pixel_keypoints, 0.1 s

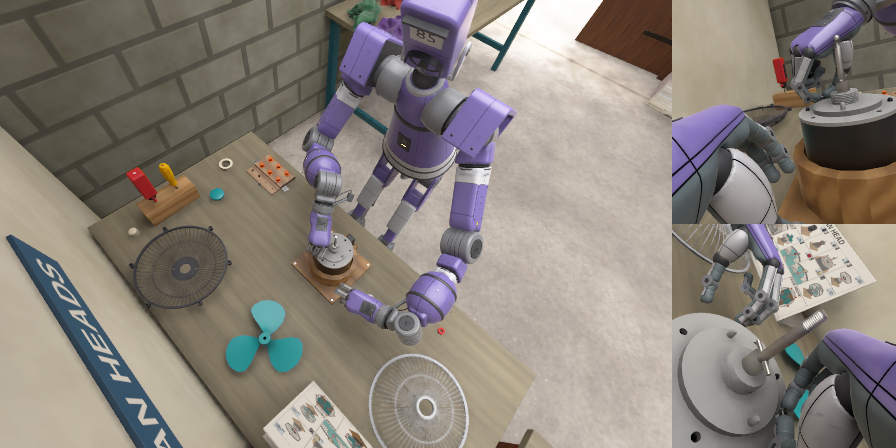R -63 83 1006, -30 59 75, 4 80 -60, 0, tips 17 35 106, 19 56 108, 7 43 71, -10 40 62. L 43 211 987, -32 -4 95, 86 41 30, 46, tips 15 -16 124, 24 -77 126, 6 -77 126, -10 -40 66. Base. Camera 1040, 8 -50 -86

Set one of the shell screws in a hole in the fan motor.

R490505501479532504479544498t500502499i500499500m500500500r500500500 L528615500523606501503593499t500500500i500500500m500500500r500500499
